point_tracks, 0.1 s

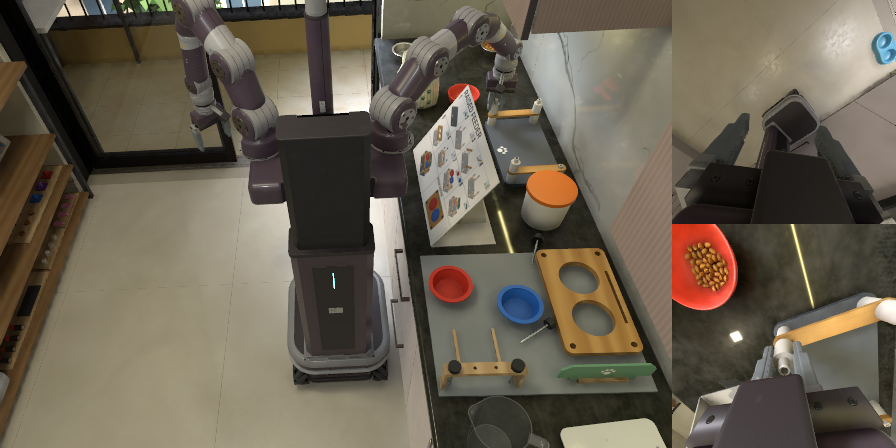R 550 -408 1832, 3 64 77, 99 9 -11, 27. L -399 -279 1738, 3 64 77, 75 -53 41, 94. Base. Camera 1260, -4 -64 -77
0: (501.5, 75.3, 1.740)
1: (487.3, 104.5, 1.835)
2: (501.1, 105.3, 1.830)
10: (205.1, 108.5, 1.646)
11: (227.6, 130.1, 1.761)
12: (198.4, 146.1, 1.715)
base: (0.000, 0.000, 0.000)

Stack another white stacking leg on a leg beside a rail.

0: (500.7, 77.9, 1.748)
1: (490.3, 107.0, 1.842)
2: (496.6, 107.4, 1.839)
10: (205.1, 108.5, 1.646)
11: (227.6, 130.0, 1.761)
12: (198.5, 146.2, 1.715)
